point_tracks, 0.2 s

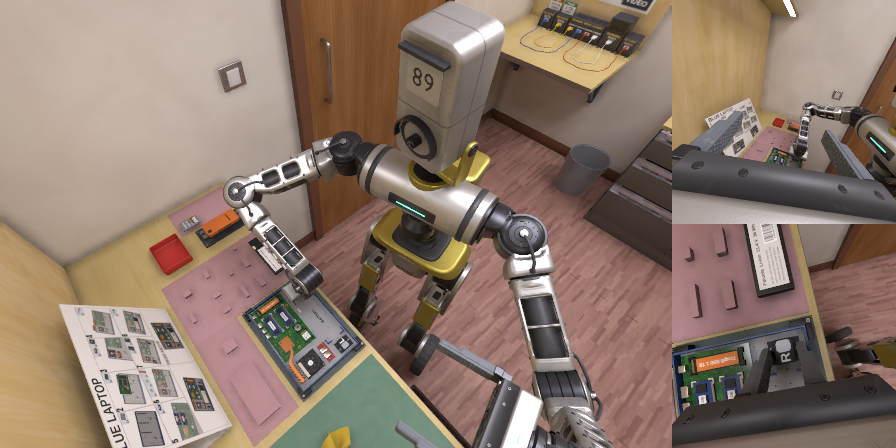R -125 200 1093, -26 28 93, 76 -53 37, 35. L 119 212 450, -81 -40 42, 58 -64 50, 110. Base. Camera 1020, -3 -60 -80
0: (302.0, 282.0, 0.982)
1: (288.4, 291.7, 1.083)
2: (302.4, 281.4, 1.103)
10: (522.7, 448.3, 0.400)
11: (447.2, 344.8, 0.482)
12: (402.6, 433.5, 0.417)
base: (0.000, 0.000, 0.000)

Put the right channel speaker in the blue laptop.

0: (302.3, 281.9, 0.982)
1: (288.0, 292.1, 1.082)
2: (303.3, 280.8, 1.105)
10: (522.6, 448.3, 0.400)
11: (447.1, 344.9, 0.482)
12: (402.5, 433.5, 0.417)
